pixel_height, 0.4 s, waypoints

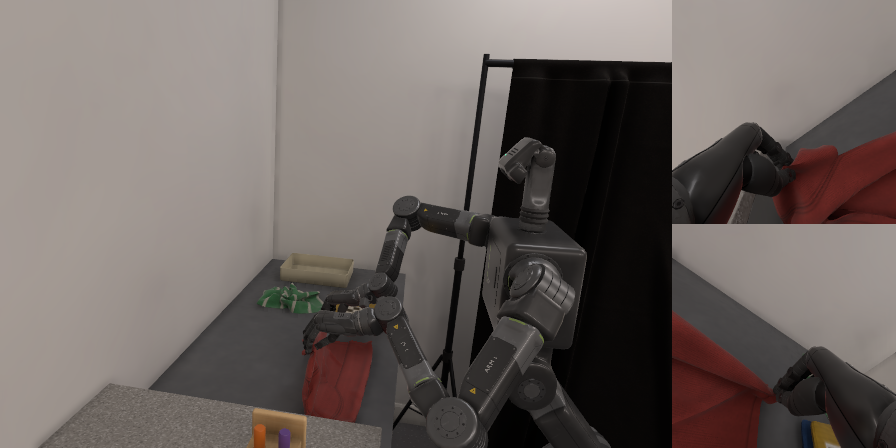R 13 690 1372, -33 94 12, -88 -35 33, 0, tips 12 42 124, 21 48 125, 5 51 127, -13 47 121, -28 49 109. L -28 596 1056, -51 85 9, 84 52 -14, 0, tips 16 -37 125, 23 -51 126, 7 -49 126, -13 -47 122, -28 -49 109. Base. Camera 760, 1 26 97, 100 -6 0

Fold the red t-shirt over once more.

R329321071500501501501t507535481i498479489m500486492r500500500l500500500 L318345163500500503501t504463480i495522489m498512493r500499500l500500500 B500500500
